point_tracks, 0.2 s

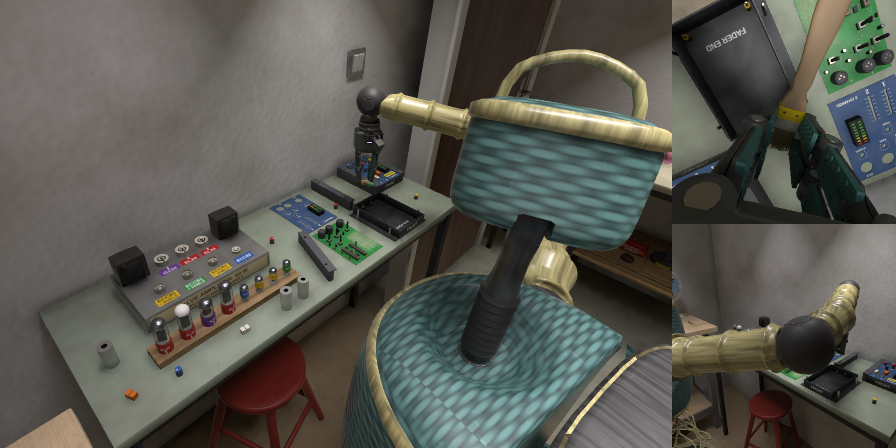R 91 -153 1247, -5 86 51, -100 0 -9, 24. Base. Camera 741, 5 -81 -59
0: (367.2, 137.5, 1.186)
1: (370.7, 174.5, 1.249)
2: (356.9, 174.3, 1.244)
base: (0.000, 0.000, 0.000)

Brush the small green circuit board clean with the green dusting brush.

0: (365.2, 137.0, 1.177)
1: (369.6, 174.1, 1.238)
2: (359.8, 175.9, 1.226)
